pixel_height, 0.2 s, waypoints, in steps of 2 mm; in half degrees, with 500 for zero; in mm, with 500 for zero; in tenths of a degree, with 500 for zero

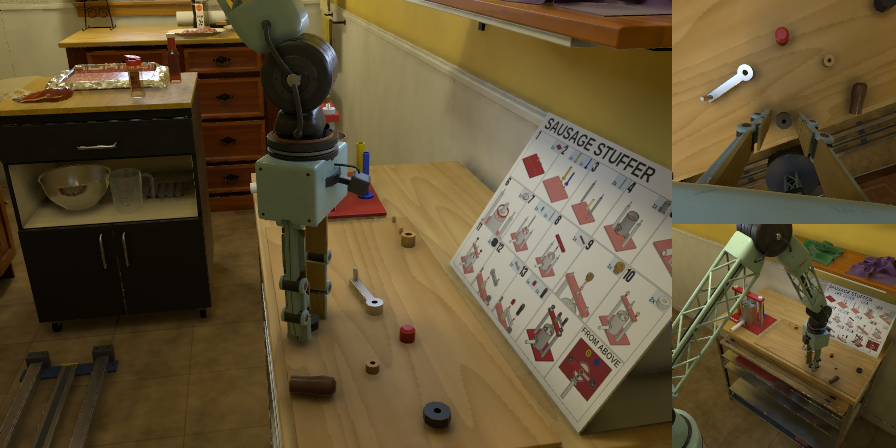R -43 473 747, 0 100 -1, -35 -1 -94, 50. Base. Camera 1378, 0 41 91, 100 1 0

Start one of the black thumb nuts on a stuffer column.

R307312453500501500464 B500500499
